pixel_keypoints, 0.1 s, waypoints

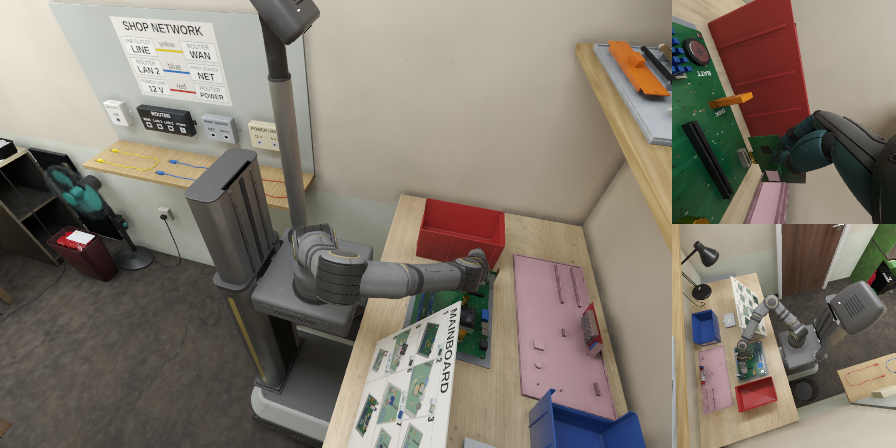R 404 129 942, 56 54 63, 20 -83 53, 0, tips 13 35 103, 20 42 106, 5 43 105. Base. Camera 839, -3 -72 -69

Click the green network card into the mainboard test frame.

R630536508644574505644565505t506537473i492476486m498479485 B500501500
